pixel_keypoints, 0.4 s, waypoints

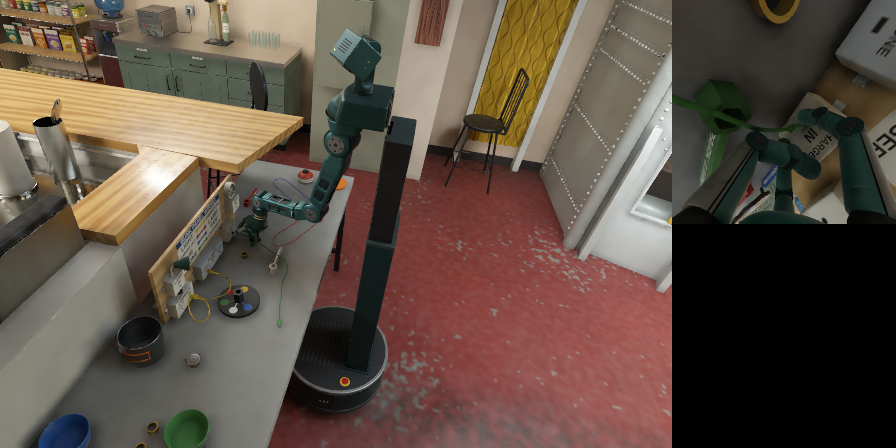R -441 46 1896, -73 45 52, -66 -67 -34, 40, tips 0 29 106, 24 14 152, -24 14 153. Base. Camera 1269, 8 -79 -61

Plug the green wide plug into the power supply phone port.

R428487485415511484408500486t500500500i500500500m500500500
